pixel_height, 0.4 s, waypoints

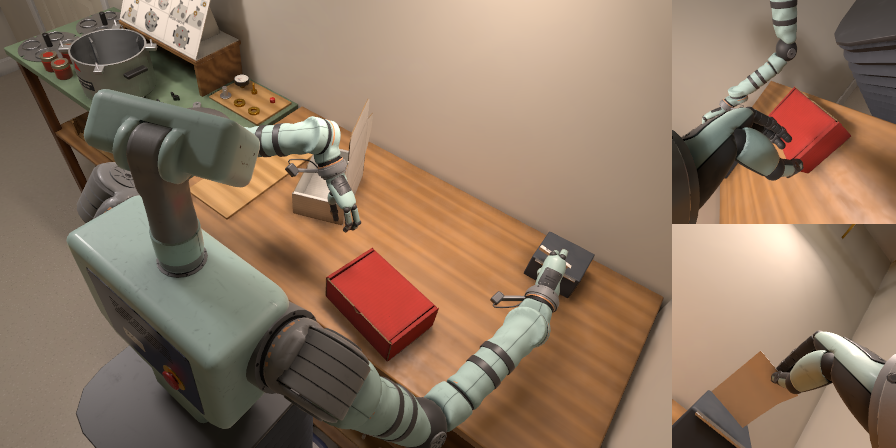R 510 828 656, 52 46 72, 26 -89 37, 0, tips 13 36 103, 14 43 105, 4 42 105. L 43 825 743, 2 100 -3, -63 3 77, 26, tips 13 -20 104, 18 -58 105, 3 -59 106. Base. Camera 1005, 3 75 67, 100 -4 0

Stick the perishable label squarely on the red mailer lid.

R521258188501465500500t501516493i502488494m500494496 L341221180500500500501t500500500i500500500m500500500 B500500500
